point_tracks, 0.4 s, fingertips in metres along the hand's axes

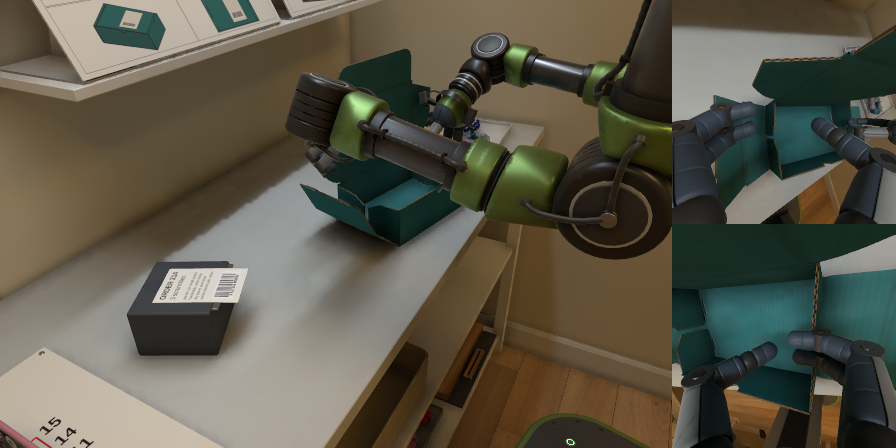R 189 -117 1055, -31 88 37, 64 -10 76, 12, tips 0 -15 130, 12 12 129, -12 15 131. L 13 -123 887, -9 28 96, 75 -62 25, 56, tips 0 37 135, 12 -36 136, -12 -36 136. Base. Camera 1289, -4 -86 -51
0: (453.0, 106.9, 1.010)
1: (425.6, 164.5, 1.042)
2: (433.6, 164.2, 1.067)
3 thumb: (0.000, -0.015, 0.130)
4 index: (0.012, 0.012, 0.129)
5 middle: (-0.012, 0.015, 0.131)
10: (351.0, 115.8, 0.772)
11: (359.1, 136.7, 0.896)
12: (325.5, 163.1, 0.877)
13 thumb: (0.000, 0.037, 0.135)
14 index: (0.012, -0.036, 0.136)
15 middle: (-0.012, -0.036, 0.136)
base: (0.000, 0.000, 0.000)

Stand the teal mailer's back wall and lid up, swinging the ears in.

0: (452.4, 110.3, 1.015)
1: (424.4, 167.7, 1.043)
2: (433.9, 167.5, 1.072)
3 thumb: (0.000, -0.016, 0.130)
4 index: (0.012, 0.022, 0.135)
5 middle: (-0.012, 0.017, 0.132)
10: (309.1, 146.3, 0.736)
11: (329.7, 160.6, 0.858)
12: (298.8, 194.7, 0.843)
13 thumb: (0.000, 0.037, 0.134)
14 index: (0.012, -0.036, 0.135)
